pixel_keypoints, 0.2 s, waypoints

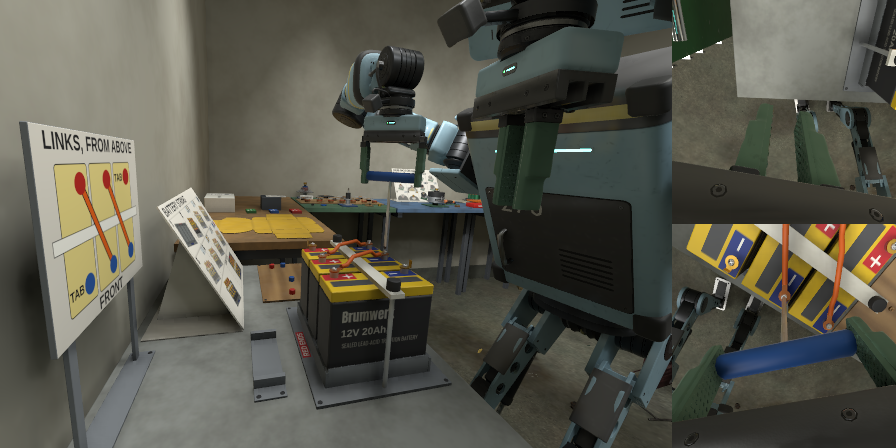R 110 -90 633, -5 98 19, -89 -13 44, 99. L 168 -27 292, -5 98 19, -11 -20 97, 20. Base. Camera 352, 5 -98 -19

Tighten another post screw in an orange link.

R558340499579434545526431456 L700245501664451501692457501 B500500500
